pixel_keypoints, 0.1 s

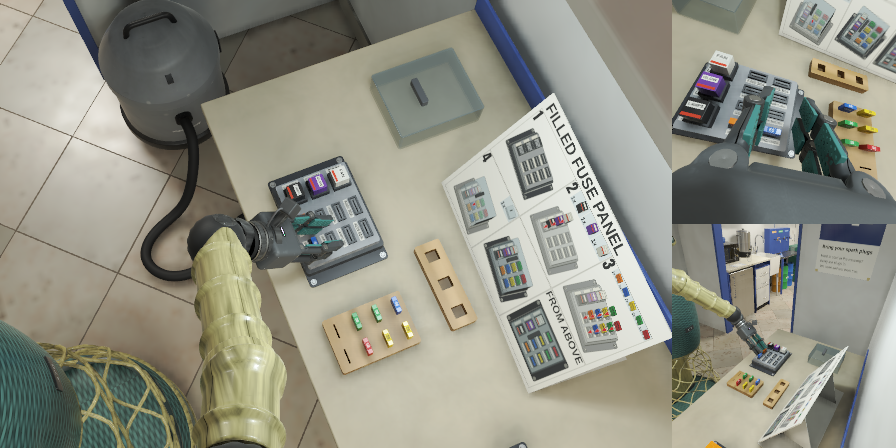R -24 23 1262, 66 -3 75, 38 87 -31, 36. Camera 1297, 2 -34 -94

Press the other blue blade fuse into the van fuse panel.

R453541488497513489509557489
